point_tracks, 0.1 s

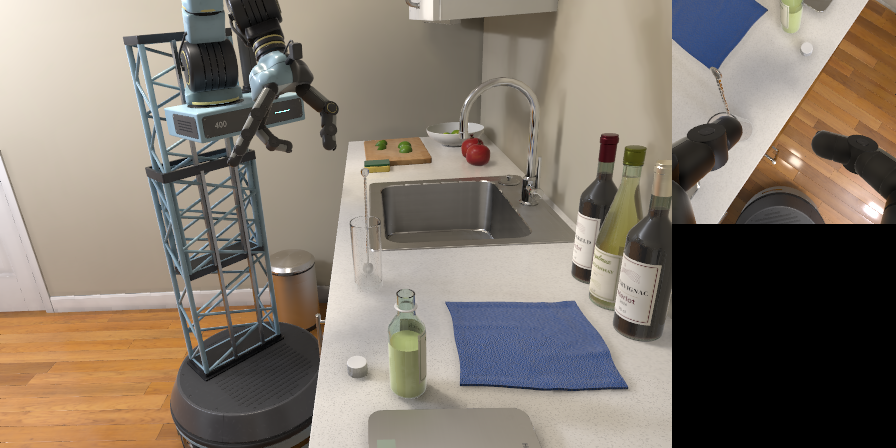R -57 -142 900, 33 94 -8, -87 28 -40, 58, tips 0 -49 174, 30 125 157, 0 32 161, -30 125 157. Camera 536, -8 -92 -38
0: (281.8, 84.0, 0.909)
1: (322.3, 140.1, 0.915)
2: (283.8, 149.3, 0.884)
3: (0.000, -0.049, 0.174)
4: (0.030, 0.125, 0.157)
5: (0.000, 0.032, 0.161)
6: (-0.030, 0.125, 0.157)

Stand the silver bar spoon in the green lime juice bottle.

0: (279.5, 82.8, 0.900)
1: (320.2, 138.7, 0.913)
2: (289.8, 148.3, 0.884)
3: (0.000, -0.038, 0.160)
5: (0.000, 0.028, 0.160)
